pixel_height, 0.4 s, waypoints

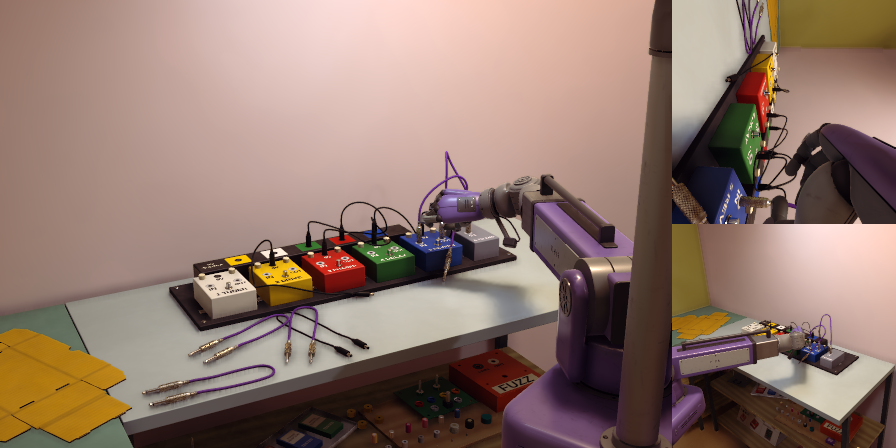R 206 677 1848, -34 58 74, -94 -24 -24, 9, tips 18 28 104, 18 68 105, 6 36 87, -8 31 78, -18 32 70. Base. Camera 797, -1 34 94, 100 2 0

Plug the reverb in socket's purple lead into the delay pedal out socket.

R447242078467464531499t500499500i500500500m500500500r500500499l500500500 B500500500
